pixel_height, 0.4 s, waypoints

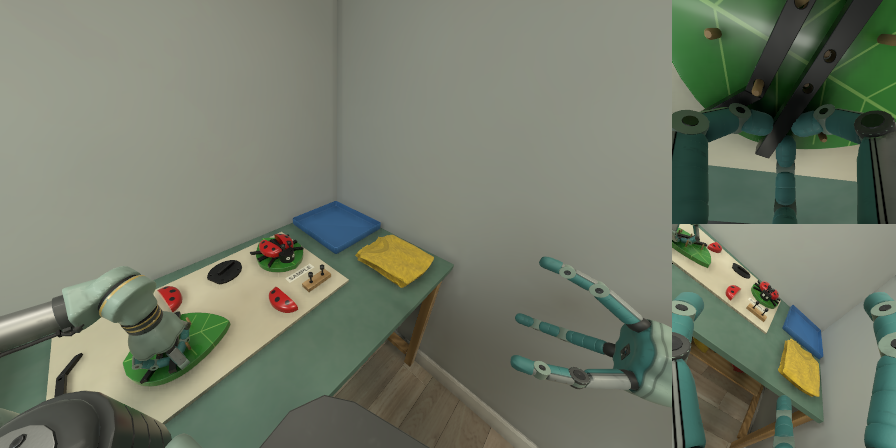R 294 293 212, -75 12 65, 63 -18 76, 142, tips 0 -82 147, 71 41 147, -71 41 147. L -374 549 280, 2 100 4, 4 -4 100, 16, tips 0 16 131, 16 -9 132, -12 -5 131. Base. Camera 585, 0 53 85, 100 0 0

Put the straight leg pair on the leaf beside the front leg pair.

R531314292500500500500 L177359033494500507485t500499499i495502499m504499498 B500500500
